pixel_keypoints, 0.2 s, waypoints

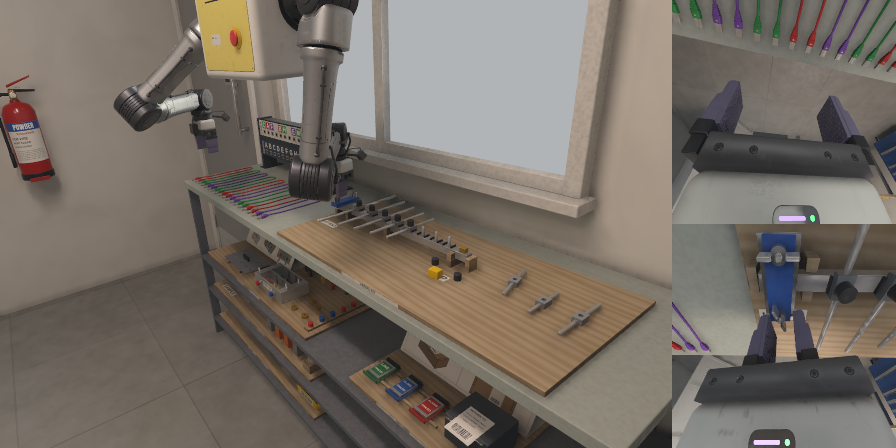R 4 -98 1374, 6 92 38, 73 22 -65, 24. L -478 -285 1672, 6 92 38, 61 27 -75, 94. Base. Camera 1337, -6 -92 -38

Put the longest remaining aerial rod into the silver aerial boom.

R503386479499443482513447477 L366336500378388500366381500 B500499500
